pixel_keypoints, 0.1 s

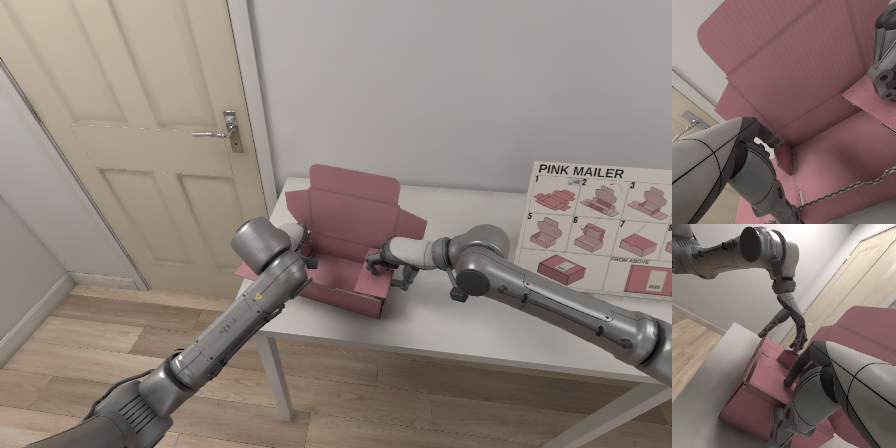R 105 123 717, -30 60 74, -85 -52 8, 19, tips 15 25 122, 17 74 123, 7 47 79, -11 43 71. L -86 90 753, 3 66 75, -18 74 -65, 104, tips 9 7 134, 24 -111 135, 6 -120 132, -11 -105 131. Base. Camera 645, 0 -74 -67

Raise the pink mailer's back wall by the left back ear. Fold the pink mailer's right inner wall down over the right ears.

R565537512549585509541578509t502524493i504480491m500500496r500500497 L457509516457589512468534506t500499500i500500500m500510503r500500500 B500500500
